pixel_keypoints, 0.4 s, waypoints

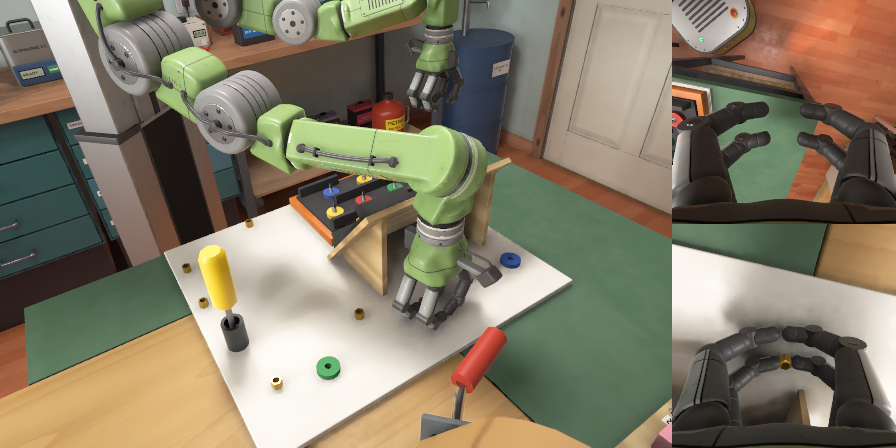R 146 133 690, 7 81 59, -72 45 -53, 1, tips 18 -11 131, 18 6 131, -18 15 131, -18 -13 131. L 229 -269 1068, 7 81 58, 75 -43 50, 30, tips 18 23 131, 18 -23 131, -18 -22 130, -18 23 131. Base. Camera 529, -7 -81 -59

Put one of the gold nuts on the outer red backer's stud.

R600529490599619489592628493t500506500i500498500m500500500r500501500 L600247500605320502589332498t500501499i500500501m500499501r500500501 B501500500
